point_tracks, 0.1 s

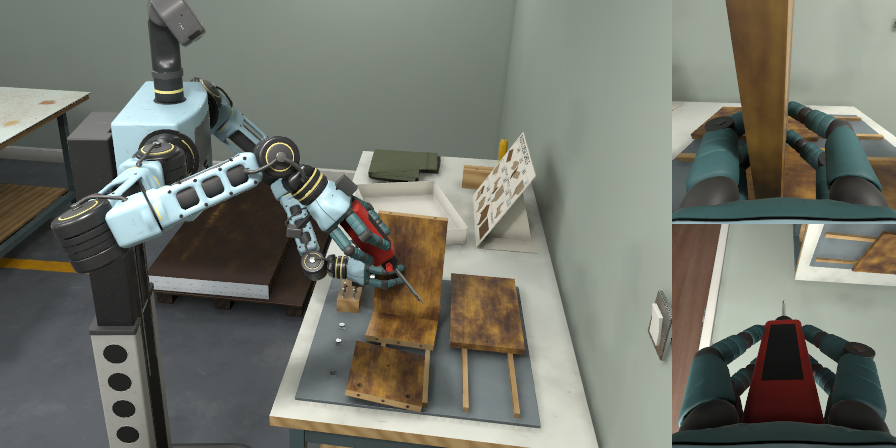R 66 33 1143, 73 63 27, 5 -44 89, 35, tips 19 -26 129, 19 25 130, -19 25 130, -19 -25 130. L 163 122 1739, 99 7 -14, -16 41 -90, 9, tips 18 8 129, 19 -17 131, -19 -17 131, -19 7 129. Base. Camera 1044, 1 -90 -44
0: (321.5, 196.9, 1.111)
1: (374.5, 250.8, 1.118)
2: (374.6, 235.3, 1.167)
3: (0.019, -0.026, 0.129)
4: (0.019, 0.025, 0.130)
5: (-0.019, 0.025, 0.130)
6: (-0.019, -0.025, 0.130)
10: (352.3, 267.4, 1.756)
11: (398.8, 274.0, 1.727)
12: (399.6, 268.6, 1.752)
13: (0.018, 0.008, 0.129)
14: (0.019, -0.017, 0.131)
15: (-0.019, -0.017, 0.131)
16: (-0.019, 0.007, 0.129)
base: (0.000, 0.000, 0.000)

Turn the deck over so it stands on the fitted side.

0: (321.0, 196.4, 1.110)
1: (374.0, 248.1, 1.124)
2: (374.1, 236.9, 1.160)
3: (0.019, 0.004, 0.116)
4: (0.019, -0.020, 0.101)
5: (-0.019, -0.020, 0.102)
6: (-0.019, 0.020, 0.102)
10: (349.7, 259.7, 1.793)
11: (395.6, 264.0, 1.771)
12: (395.9, 260.4, 1.789)
13: (0.018, -0.021, 0.110)
14: (0.019, 0.031, 0.087)
15: (-0.019, 0.031, 0.088)
16: (-0.019, -0.033, 0.094)
base: (0.000, -0.014, -0.030)
